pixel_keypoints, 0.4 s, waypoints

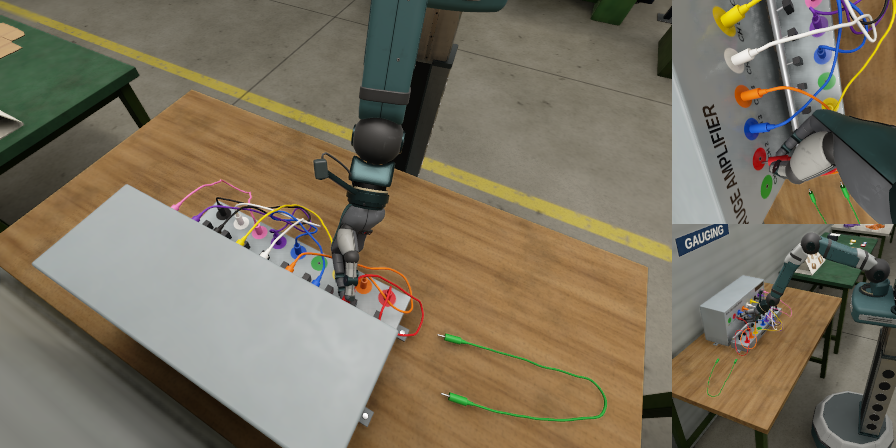R 17 105 489, -1 91 -42, -25 40 88, 0, tips 15 36 125, 16 58 125, 6 44 71. Camera 1447, -1 -55 -83

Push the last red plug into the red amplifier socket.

R507499485509606483506610484t504534483i507468482m500500496
